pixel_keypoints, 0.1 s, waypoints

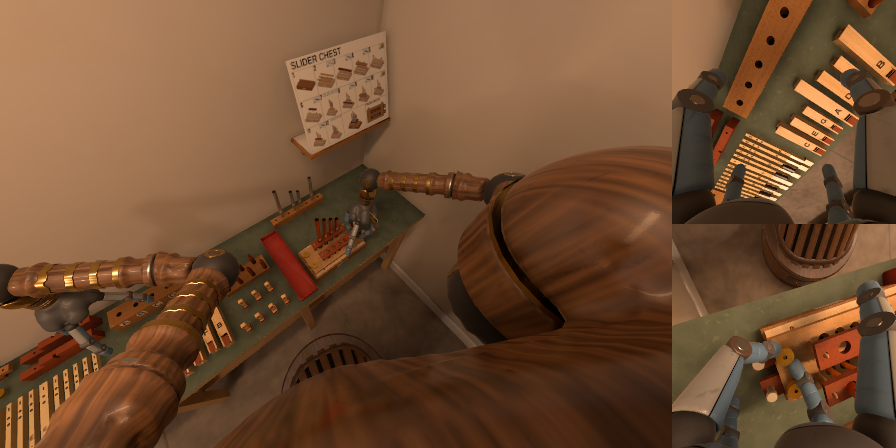R 97 46 1019, -11 75 65, -92 -33 22, 19, tips 0 -19 178, 127 0 172, 1 20 178, -126 0 172. L -704 280 695, 0 56 83, 91 -35 24, 195, tips 0 110 179, 110 0 179, 0 -110 179, -110 0 179. Base. Head -25 56. Camera 1715, 0 -55 -83

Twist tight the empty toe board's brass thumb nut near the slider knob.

R524484498521516500516513497t500529479i494500503m499458466r509500504 L236618500312611500233657500 B500500500 E501500
